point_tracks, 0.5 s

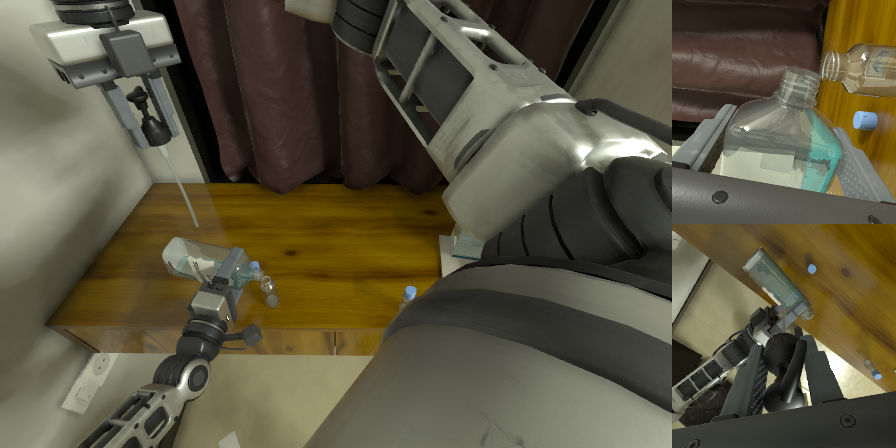R -236 -120 369, 0 71 71, 63 -55 55, 30. L -196 87 575, 17 -70 70, -12 69 72, 79. Base. Head -48 45. Camera 1338, 0 -71 -71
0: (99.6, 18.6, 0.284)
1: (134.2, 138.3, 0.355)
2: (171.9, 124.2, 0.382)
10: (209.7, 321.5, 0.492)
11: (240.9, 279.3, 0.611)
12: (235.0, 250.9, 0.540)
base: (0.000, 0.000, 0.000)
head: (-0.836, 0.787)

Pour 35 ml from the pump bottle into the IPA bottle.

0: (99.5, 18.5, 0.284)
1: (138.2, 136.8, 0.357)
2: (168.4, 125.4, 0.379)
10: (209.7, 320.5, 0.489)
11: (239.6, 277.3, 0.606)
12: (236.8, 251.1, 0.540)
